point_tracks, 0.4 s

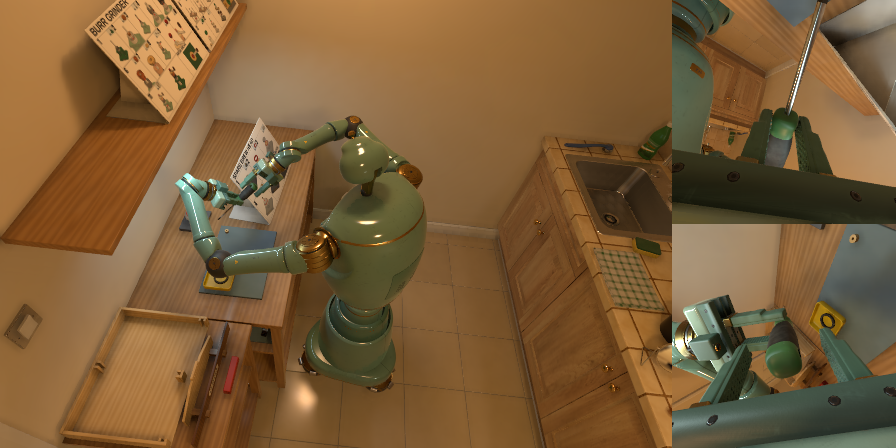R -324 -131 1511, -74 65 16, 46 32 83, 75. L -372 -93 1517, 61 16 78, -49 -70 53, 26. Camera 2195, 7 -63 -77
0: (272.3, 167.3, 1.491)
1: (241.3, 183.5, 1.471)
2: (257.3, 193.3, 1.550)
10: (210.3, 191.6, 1.423)
11: (235.0, 194.6, 1.529)
12: (239.3, 202.7, 1.504)

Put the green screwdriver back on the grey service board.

0: (290.5, 155.1, 1.488)
1: (257.3, 169.5, 1.455)
2: (277.0, 183.2, 1.559)
10: (208.4, 194.7, 1.428)
11: (234.6, 200.4, 1.526)
12: (236.3, 204.1, 1.515)
